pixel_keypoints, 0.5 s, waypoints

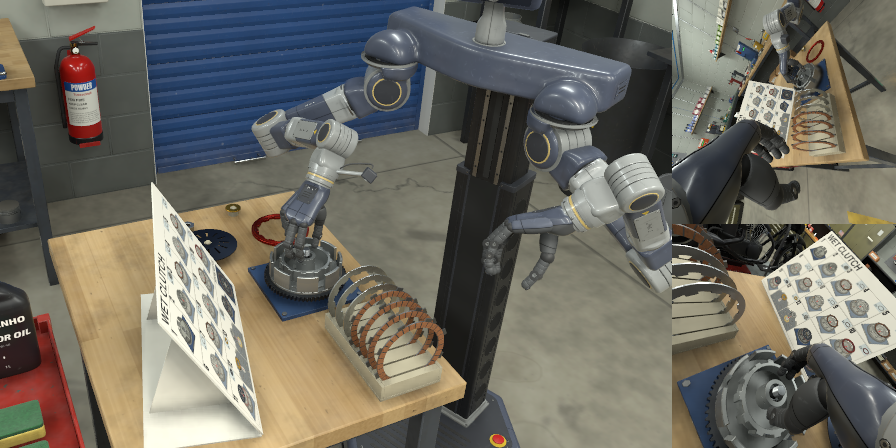R -62 51 1537, -6 85 52, -56 40 -73, 46, tips 15 16 125, 24 76 125, 6 79 126, -10 42 60, -21 41 54. L 284 81 1190, -32 91 26, 81 41 -42, 40, tips 15 -19 124, 21 -74 126, 4 -75 125, -12 -75 122, -28 -77 109. Base. Camera 950, 5 -85 -53

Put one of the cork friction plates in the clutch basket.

R420395475420477464412489444t500493500i500508500m500505500r500499506l500499505 L702471500691585499656559501t500499500i500500500m500501500l500500500 B500500500
